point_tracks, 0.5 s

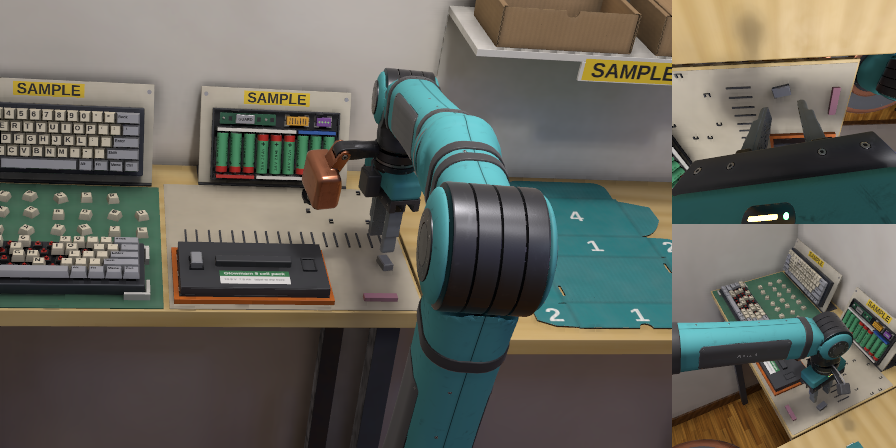R 69 17 1673, -13 85 51, 33 52 -79, 38. Camera 917, 12 -85 -51
0: (393.5, 164.2, 1.612)
1: (374.0, 224.6, 1.696)
2: (388.1, 245.1, 1.650)

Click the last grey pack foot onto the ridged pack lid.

0: (398.9, 175.0, 1.625)
1: (379.9, 234.5, 1.709)
2: (394.5, 254.9, 1.664)
